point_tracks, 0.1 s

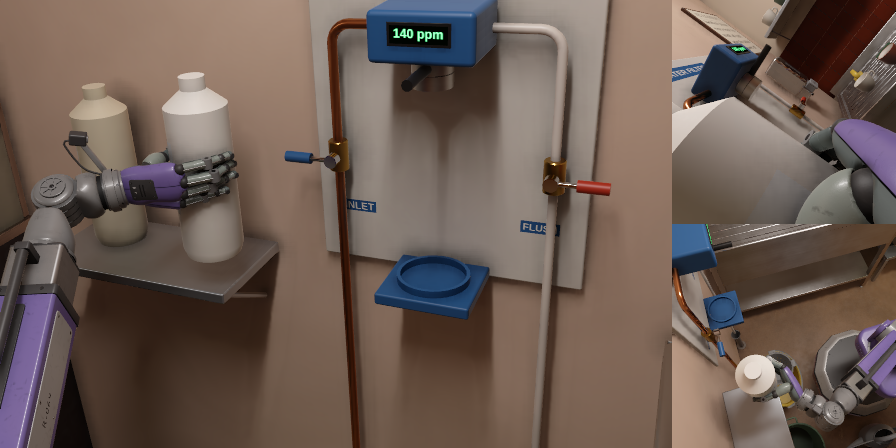R -207 -112 1217, 61 -46 64, 78 23 -58, 93, tips 13 -8 122, 20 102 119, 3 99 123, -13 103 119, -29 104 97. Camera 644, -6 -90 -44
0: (144.5, 184.5, 1.140)
1: (179.3, 145.5, 1.250)
2: (228.5, 158.2, 1.185)
3: (0.013, -0.008, 0.122)
4: (0.020, 0.102, 0.119)
5: (0.003, 0.099, 0.123)
6: (-0.013, 0.103, 0.119)
7: (-0.029, 0.104, 0.097)

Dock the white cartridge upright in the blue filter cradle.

0: (173.3, 184.7, 1.109)
1: (209.8, 145.5, 1.215)
2: (255.0, 157.0, 1.157)
3: (0.017, 0.041, 0.118)
4: (0.021, 0.077, 0.122)
5: (0.004, 0.085, 0.123)
6: (-0.013, 0.097, 0.121)
7: (-0.029, 0.102, 0.098)
